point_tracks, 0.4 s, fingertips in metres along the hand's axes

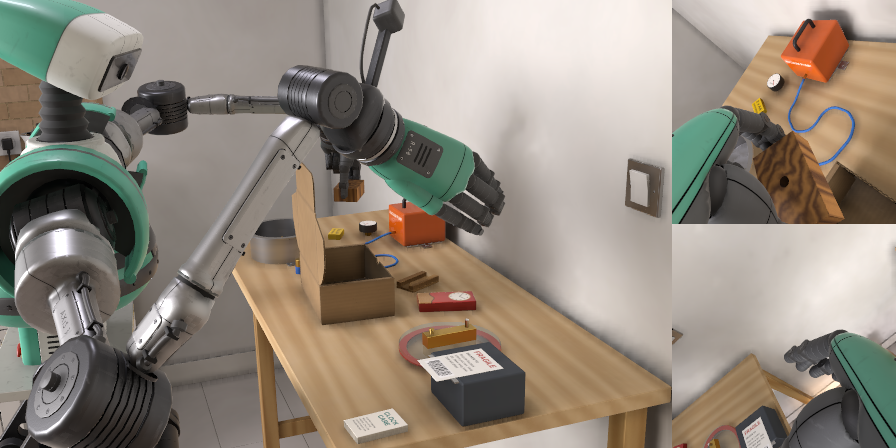R 119 -53 861, 18 17 97, 89 39 -23, 96, tips 15 -12 123, 21 106 124, 4 106 125, -13 107 122, -28 104 102. L 28 -82 1731, 4 96 29, -23 29 -93, 74, tips 15 -2 125, 24 -91 126, 7 -91 125, -10 -43 56, -22 -42 51. Base. Camera 659, -4 -96 -29
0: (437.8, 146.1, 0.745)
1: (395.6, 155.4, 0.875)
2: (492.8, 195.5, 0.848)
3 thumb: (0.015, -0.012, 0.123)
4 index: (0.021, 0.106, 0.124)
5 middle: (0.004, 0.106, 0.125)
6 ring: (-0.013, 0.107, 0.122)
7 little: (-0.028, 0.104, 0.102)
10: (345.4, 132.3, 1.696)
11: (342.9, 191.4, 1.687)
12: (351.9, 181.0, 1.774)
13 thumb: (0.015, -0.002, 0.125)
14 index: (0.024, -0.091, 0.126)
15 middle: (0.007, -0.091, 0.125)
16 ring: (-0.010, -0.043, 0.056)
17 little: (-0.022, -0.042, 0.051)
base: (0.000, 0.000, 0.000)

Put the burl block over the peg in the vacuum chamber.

0: (437.7, 146.3, 0.745)
1: (395.5, 155.6, 0.875)
2: (492.6, 195.7, 0.848)
10: (325.2, 123.9, 1.780)
11: (321.4, 179.4, 1.780)
12: (333.3, 171.4, 1.851)
13 thumb: (0.017, -0.036, 0.122)
14 index: (0.023, -0.074, 0.126)
15 middle: (0.006, -0.074, 0.123)
16 ring: (-0.011, -0.042, 0.056)
17 little: (-0.021, -0.041, 0.051)
